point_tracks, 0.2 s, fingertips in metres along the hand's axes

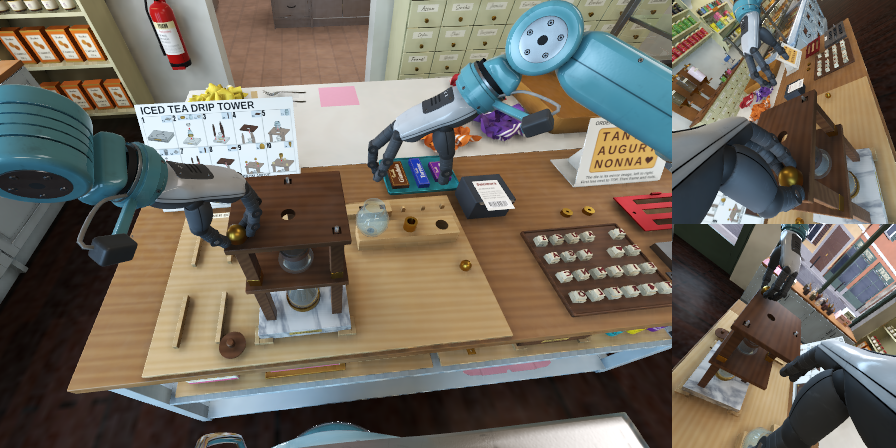R 117 -80 475, 0 63 77, -99 -13 10, 90, tips 15 -7 124, 23 96 127, 7 100 125. L -143 13 421, 1 62 79, -73 54 -42, 19, tips 16 -30 124, 23 -64 125, 7 -64 125. Base. Camera 1441, 0 -63 -78
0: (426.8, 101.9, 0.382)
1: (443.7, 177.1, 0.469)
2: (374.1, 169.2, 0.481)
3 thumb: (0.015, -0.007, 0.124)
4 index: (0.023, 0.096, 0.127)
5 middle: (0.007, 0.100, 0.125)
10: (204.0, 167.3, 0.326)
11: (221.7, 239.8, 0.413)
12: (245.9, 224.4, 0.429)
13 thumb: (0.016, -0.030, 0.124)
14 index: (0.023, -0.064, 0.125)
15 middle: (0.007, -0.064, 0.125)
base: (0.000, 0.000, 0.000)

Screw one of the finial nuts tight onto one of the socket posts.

0: (426.8, 101.9, 0.382)
1: (443.8, 177.0, 0.469)
2: (374.0, 169.2, 0.480)
3 thumb: (0.015, -0.006, 0.124)
4 index: (0.024, 0.100, 0.125)
10: (202.5, 165.8, 0.328)
11: (225.3, 233.7, 0.419)
12: (242.5, 228.3, 0.425)
13 thumb: (0.016, -0.041, 0.121)
14 index: (0.023, -0.059, 0.123)
15 middle: (0.006, -0.057, 0.123)
